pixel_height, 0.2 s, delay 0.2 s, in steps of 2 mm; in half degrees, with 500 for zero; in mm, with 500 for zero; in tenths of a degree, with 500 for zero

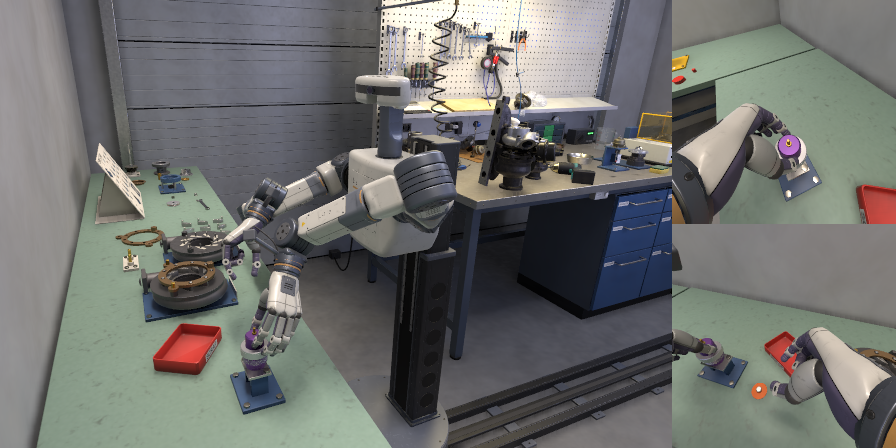R -214 499 1002, 21 84 -50, -92 0 -39, 21, tips 15 21 124, 15 71 125, 6 43 74, -10 40 66, -22 39 60. L -152 547 810, -46 88 -13, -33 -4 94, 41, tips 16 -22 125, 21 -68 126, 4 -88 125, -12 -89 122, -27 -88 109. Base. Camera 1503, 1 35 94, 100 -2 0

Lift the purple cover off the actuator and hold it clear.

R242272502t500500500i500500500m500500500r500500499l501500500 L260318506500496501485t502484497i499516495m500500500r500500500l500500500 B500500500
